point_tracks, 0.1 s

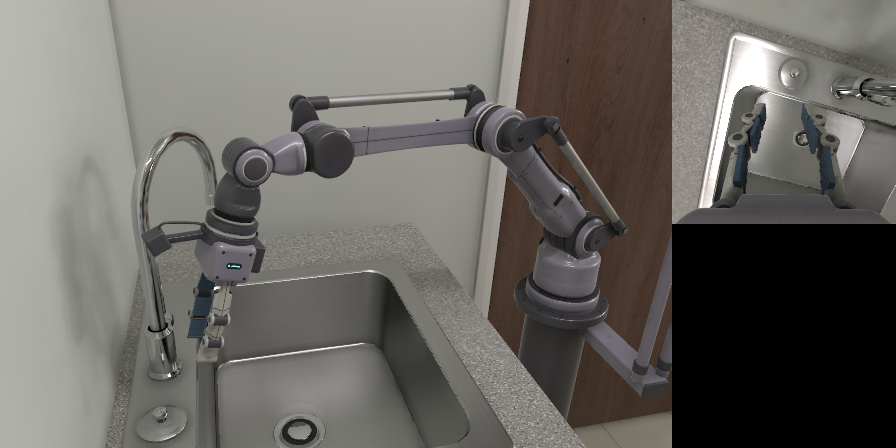R -171 145 743, -28 92 28, -45 -38 81, 45. Camera 765, 0 -90 -43
0: (223.3, 251.1, 0.710)
1: (208.9, 349.5, 0.717)
2: (195.4, 322.2, 0.769)

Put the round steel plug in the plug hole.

0: (200.7, 280.4, 0.725)
1: (185.8, 376.5, 0.732)
2: (173.6, 347.9, 0.784)
